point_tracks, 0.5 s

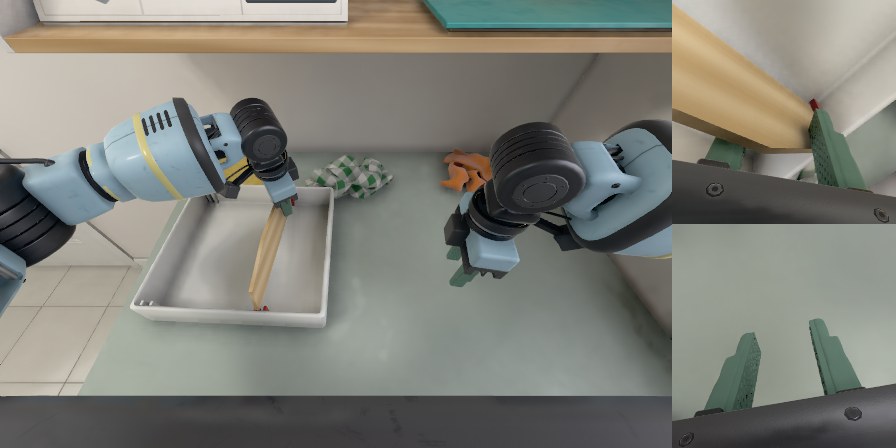R 201 72 425, 0 62 78, -17 77 -61, 40. L -120 -49 573, -1 44 90, -48 -79 38, 42. Base. Head 0 52. Camera 1279, 0 -62 -79
0: (489.5, 221.1, 0.331)
1: (453.4, 251.0, 0.444)
2: (457.8, 282.4, 0.407)
10: (270.0, 167.2, 0.465)
11: (276.2, 190.9, 0.585)
12: (287.3, 211.8, 0.561)
base: (0.000, 0.000, 0.000)
head: (0.000, 0.909)

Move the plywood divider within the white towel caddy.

0: (489.2, 220.8, 0.332)
1: (453.3, 250.8, 0.444)
2: (457.6, 282.1, 0.408)
10: (270.2, 166.5, 0.466)
11: (277.2, 190.7, 0.585)
12: (287.7, 211.0, 0.562)
base: (0.021, -0.009, -0.002)
